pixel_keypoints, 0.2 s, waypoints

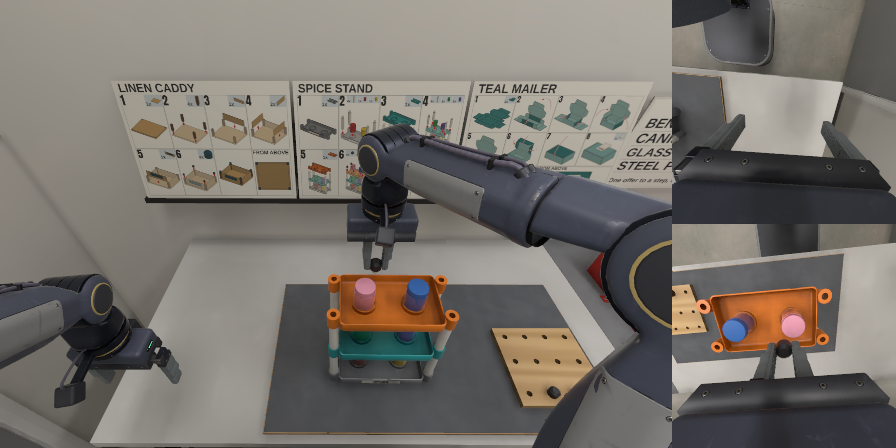R 74 70 578, 0 76 66, -100 0 0, 22. L -347 270 558, 0 75 66, -100 0 0, 110. Base. Head 0 41. Camera 788, 0 -75 -66

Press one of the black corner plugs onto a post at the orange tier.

R499485565504556557494556557 L274673499 E499500
